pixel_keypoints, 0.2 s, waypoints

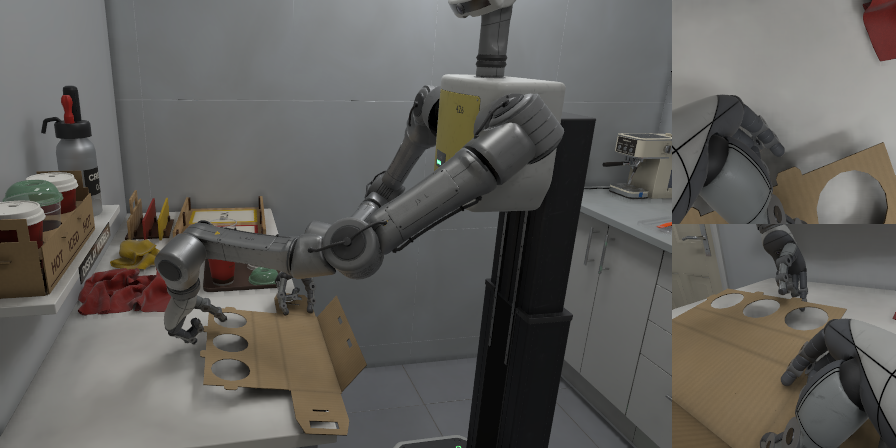R -97 217 1356, 17 93 -32, -87 0 -48, 33, tips 13 17 134, 17 85 135, 6 47 80, -11 35 73. L -294 235 1195, 50 52 69, 77 -63 -8, 47, tips 12 -8 134, 16 -94 136, 6 -47 81, -11 -36 72. Base. Camera 1505, 2 -95 -31

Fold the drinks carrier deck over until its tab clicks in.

R455559500472624502451627499t500499500i499500499m500499501r500500500 L338622503385642503366666502t500499500i500500500m500501499r500500500 B500500500
